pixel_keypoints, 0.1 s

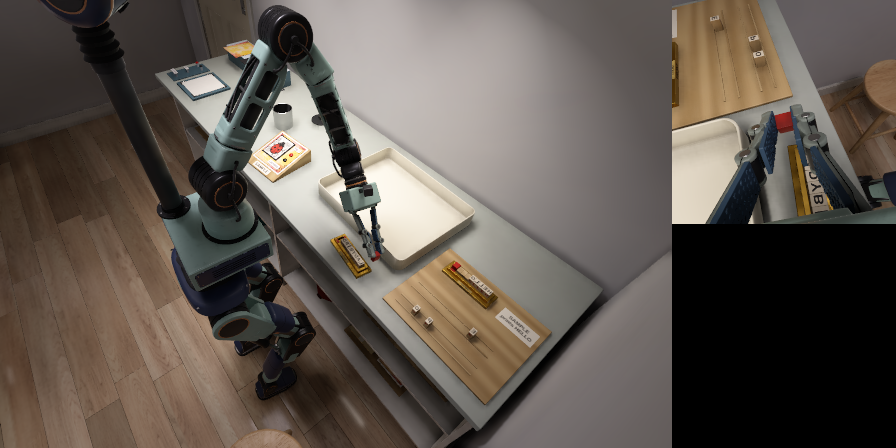R 111 70 1007, 28 96 9, -84 29 -47, 18. Base. Camera 1714, 3 -66 -75

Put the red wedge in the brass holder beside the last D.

R515459528528517523522519532 B500500500
